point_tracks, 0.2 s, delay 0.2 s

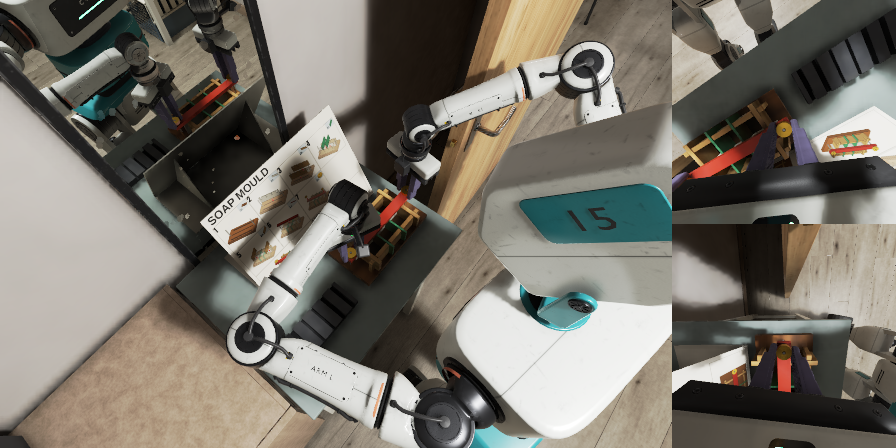R 186 -91 1060, 5 45 89, 65 66 -38, 27. L 37 72 989, 5 46 89, -89 42 -16, 27. Base. Camera 1856, -5 -46 -89
0: (410.7, 162.0, 0.953)
1: (399.2, 183.2, 1.069)
2: (411.8, 194.4, 1.051)
10: (348.8, 230.6, 0.882)
11: (341.5, 256.2, 0.985)
12: (358.3, 248.1, 0.992)
base: (0.000, 0.000, 0.000)

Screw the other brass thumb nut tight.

0: (410.7, 162.0, 0.953)
1: (396.8, 181.0, 1.072)
2: (414.3, 196.6, 1.048)
10: (349.1, 230.8, 0.882)
11: (337.6, 258.4, 0.983)
12: (362.8, 246.4, 0.994)
